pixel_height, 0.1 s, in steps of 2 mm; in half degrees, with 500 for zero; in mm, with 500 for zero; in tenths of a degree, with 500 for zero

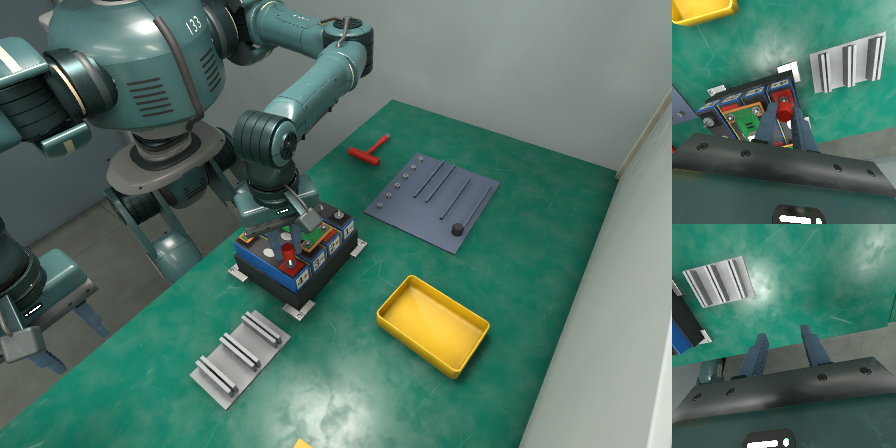R -335 434 210, 0 100 0, -59 0 -81, 46. L -98 477 391, -1 100 0, -92 -1 -40, 21. Base. Camera 1425, -3 73 68, 100 4 0

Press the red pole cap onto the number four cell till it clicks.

L287250469500501501479
